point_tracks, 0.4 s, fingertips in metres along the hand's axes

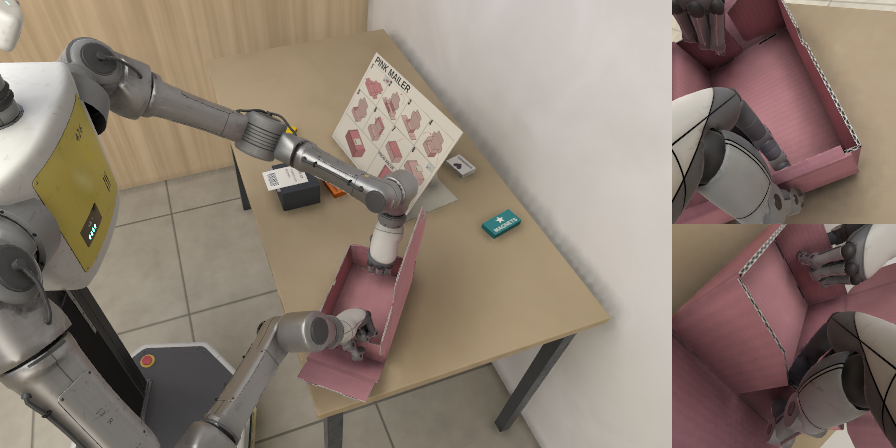R 65 276 1151, 44 73 53, 43 -69 59, 0, tips 18 42 122, 20 55 123, 7 50 67, -11 47 60. L 98 101 1303, -2 43 90, 20 -88 43, 0, tips 16 -33 133, 19 -51 129, 7 -47 75, -11 -45 70. Base. Camera 1884, 0 -66 -75
0: (340.8, 313.0, 1.088)
1: (362.5, 351.0, 1.145)
2: (366.0, 343.5, 1.157)
3 thumb: (0.018, 0.042, 0.122)
4 index: (0.020, 0.055, 0.123)
5 middle: (0.007, 0.050, 0.067)
6 ring: (-0.011, 0.047, 0.060)
10: (378.2, 244.5, 1.195)
11: (374.4, 259.6, 1.307)
12: (373.1, 266.9, 1.299)
13 thumb: (0.016, -0.033, 0.133)
14 index: (0.019, -0.051, 0.129)
15 middle: (0.007, -0.047, 0.075)
16 ring: (-0.011, -0.045, 0.070)
base: (0.000, 0.000, 0.000)

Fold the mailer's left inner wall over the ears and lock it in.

0: (340.8, 313.9, 1.089)
1: (362.4, 351.5, 1.147)
2: (365.9, 344.1, 1.159)
3 thumb: (0.021, 0.071, 0.106)
4 index: (0.026, 0.032, 0.104)
5 middle: (0.007, 0.049, 0.068)
10: (378.7, 247.0, 1.193)
11: (375.3, 259.2, 1.308)
12: (373.7, 266.6, 1.301)
13 thumb: (0.021, -0.075, 0.112)
14 index: (0.023, -0.035, 0.120)
15 middle: (0.007, -0.047, 0.071)
16 ring: (-0.011, -0.046, 0.065)
